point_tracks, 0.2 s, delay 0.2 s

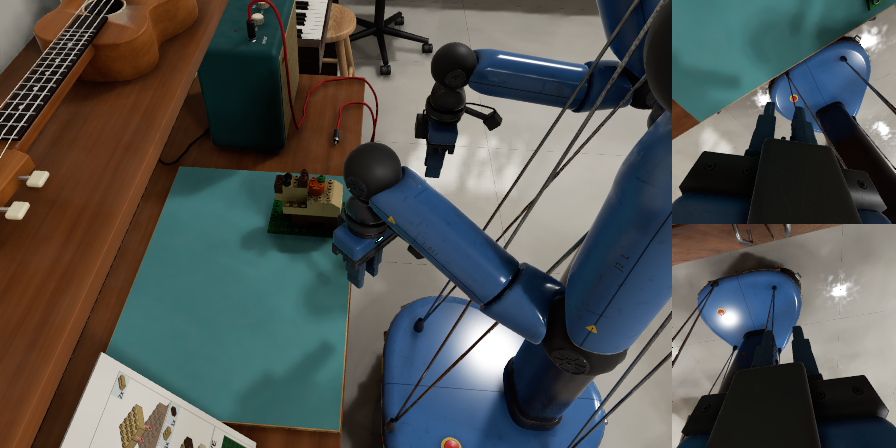R 191 -114 1030, -2 66 75, 8 -75 66, 22. L 43 78 839, -2 65 76, 72 -52 46, 23. Base. Camera 1510, 1 -65 -76
0: (442.0, 115.9, 0.940)
1: (432.0, 172.5, 1.016)
2: (431.1, 158.0, 1.044)
10: (366.4, 222.9, 0.748)
11: (371.0, 264.0, 0.849)
12: (352.5, 279.0, 0.829)
base: (0.000, 0.000, 0.000)

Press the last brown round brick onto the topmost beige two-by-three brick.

10: (419.8, 280.3, 0.697)
11: (413.3, 314.0, 0.801)
12: (405.1, 337.3, 0.775)
